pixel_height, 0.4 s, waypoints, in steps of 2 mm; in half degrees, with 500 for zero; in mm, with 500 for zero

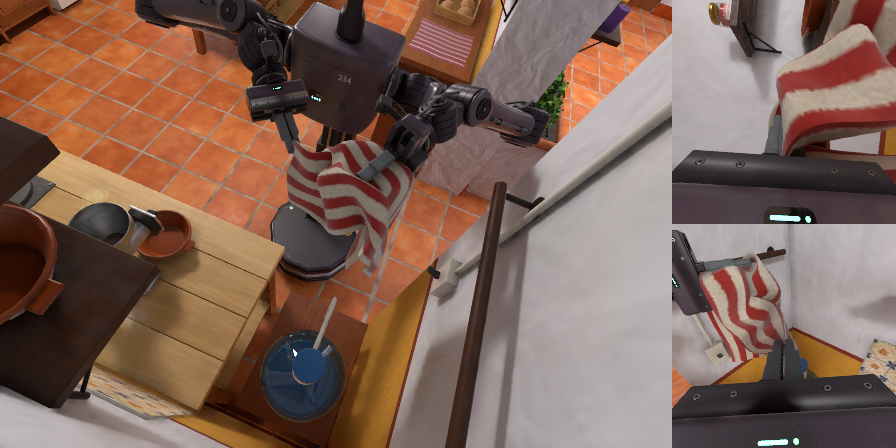R -7 500 440, 38 26 -89, -92 0 -40, 3. L 109 432 327, -71 0 -71, -2 100 2, 2. Camera 1211, 13 87 48, 99 -15 0

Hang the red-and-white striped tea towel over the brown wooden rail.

R292144356500500500552 L363177390500500500503
